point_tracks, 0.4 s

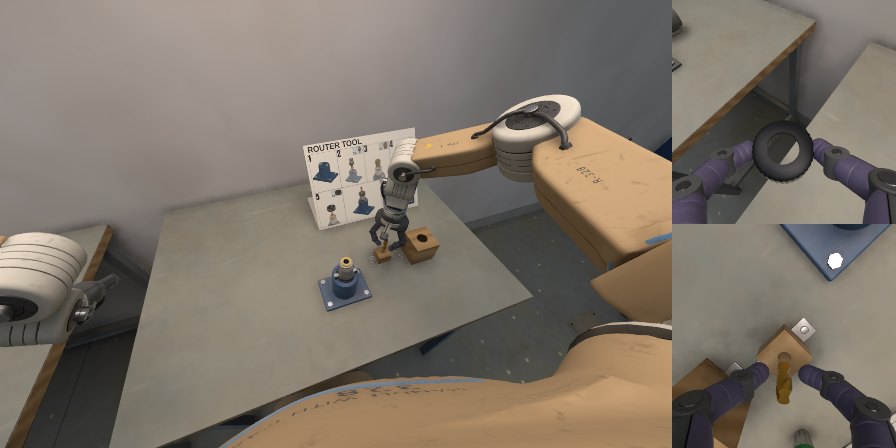R 154 65 706, 0 67 74, -88 -35 32, 24, tips 0 -21 146, 0 20 146. L -504 154 454, -60 19 78, 54 -63 56, 42, tips 0 29 145, 0 -30 146. Base. Head -17 48. Camera 643, 0 -67 -75
0: (391.2, 217.3, 0.616)
1: (390.7, 246.2, 0.699)
2: (377.5, 240.9, 0.712)
3: (0.000, -0.021, 0.146)
4: (0.000, 0.020, 0.146)
10: (65.9, 305.1, 0.360)
11: (103.1, 287.1, 0.471)
12: (67.5, 312.3, 0.436)
13: (0.000, 0.029, 0.145)
14: (0.000, -0.030, 0.146)
base: (0.000, 0.000, 0.000)
head: (-0.305, 0.838)

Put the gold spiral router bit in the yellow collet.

0: (391.0, 218.5, 0.620)
1: (389.7, 246.6, 0.703)
2: (378.2, 241.9, 0.716)
3: (0.000, -0.016, 0.146)
4: (0.000, 0.016, 0.146)
10: (65.5, 305.2, 0.360)
11: (99.0, 289.9, 0.467)
12: (71.7, 309.2, 0.440)
13: (0.000, -0.003, 0.133)
14: (0.000, 0.018, 0.120)
